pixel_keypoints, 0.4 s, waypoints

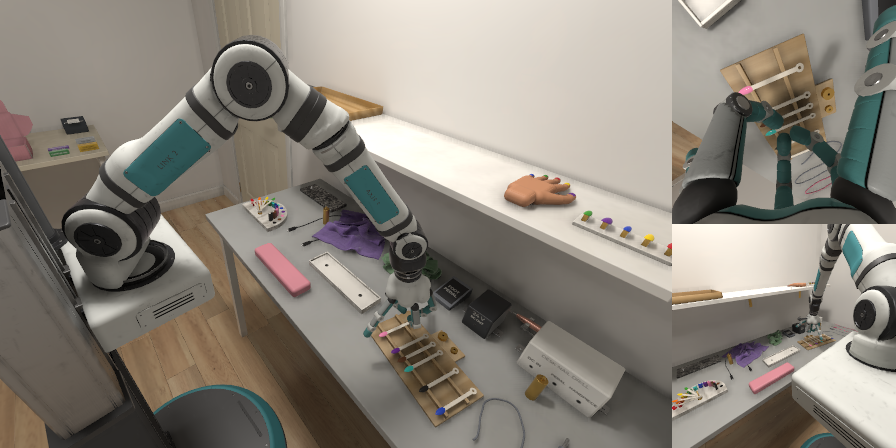R 183 229 799, 15 80 59, 68 35 -64, 14, tips 0 -15 133, 113 -37 129, 9 12 132, -9 12 133, -113 -37 129. Base. Camera 745, 4 -82 -57

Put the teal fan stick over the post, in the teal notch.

R601645475586680482597701471t500500500i500500500m501501500r500500500l500500501 B500500500
